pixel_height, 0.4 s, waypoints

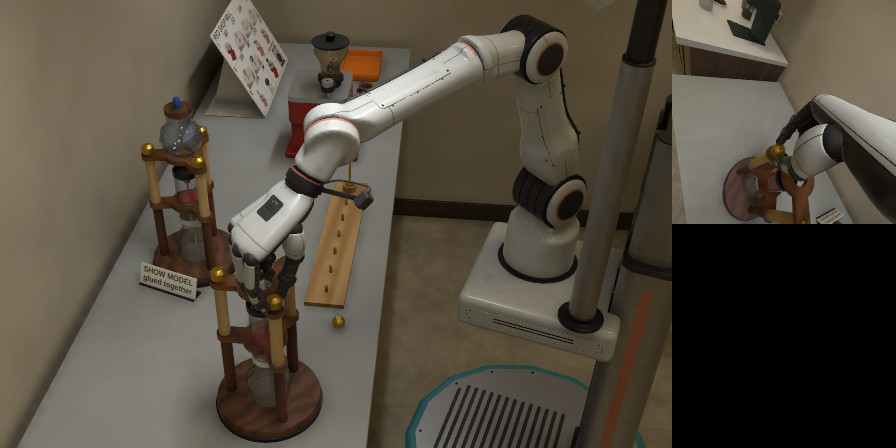R -112 914 1046, -1 100 0, -83 0 -55, 7, tips 14 46 177, 28 86 179, 9 63 98, -14 59 88, -31 58 79. Base. Camera 1244, 0 59 81, 100 1 0

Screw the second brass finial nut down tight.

R272295330500500500505t507495500i494504499m500500501r500500500l500500500 B500500500
